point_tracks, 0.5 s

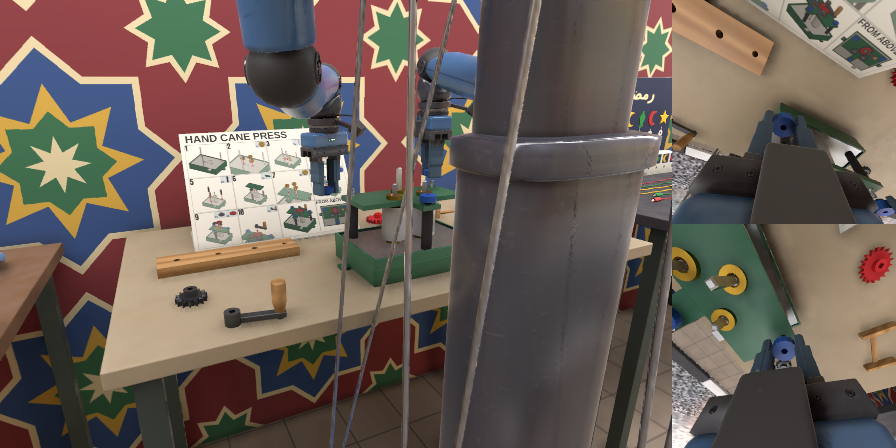R 217 -120 937, 3 96 29, -16 -28 95, 31. L -22 -78 911, 2 96 29, 76 -20 62, 31. Base. Camera 337, -2 -96 -29
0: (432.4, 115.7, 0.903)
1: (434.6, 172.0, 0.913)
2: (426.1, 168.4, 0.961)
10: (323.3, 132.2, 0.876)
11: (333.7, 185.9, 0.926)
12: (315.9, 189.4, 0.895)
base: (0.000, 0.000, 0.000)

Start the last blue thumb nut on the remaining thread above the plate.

0: (432.5, 115.7, 0.902)
1: (433.8, 171.6, 0.918)
2: (427.0, 168.7, 0.956)
10: (346.1, 114.5, 0.830)
11: (352.1, 172.0, 0.882)
12: (342.2, 175.1, 0.848)
